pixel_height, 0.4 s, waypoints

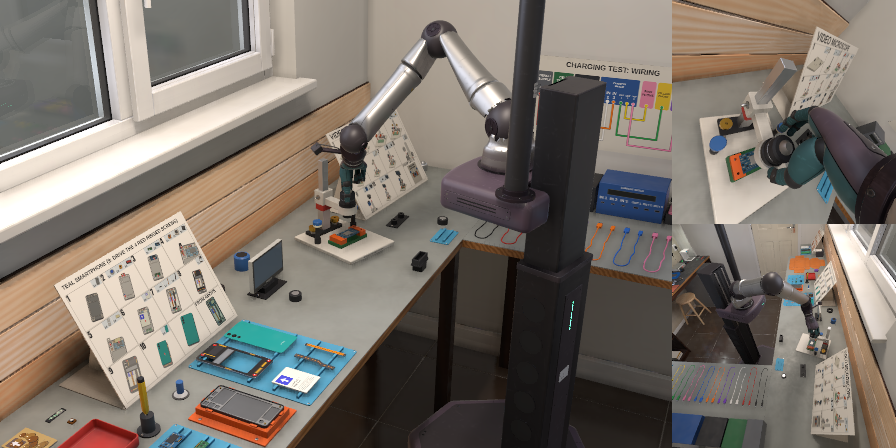R 24 888 2148, -1 100 0, 0 0 100, 60, tips 15 9 124, 24 83 125, 6 85 125, -10 41 60, -22 40 54. Base. Camera 1053, 0 42 91, 100 1 0

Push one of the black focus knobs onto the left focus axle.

R334188196499486506500t500500500i500500500m500499500r500500505l500500504 B500500500
